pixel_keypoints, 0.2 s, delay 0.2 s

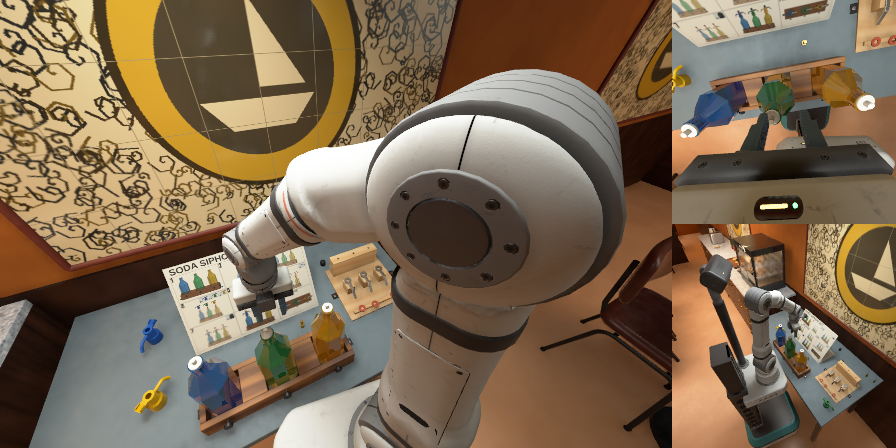R -148 203 569, 0 76 65, 94 -22 26, 42. Base. Camera 1578, 0 -76 -65

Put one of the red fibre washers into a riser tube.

R454541618447590615471589592 B500500500
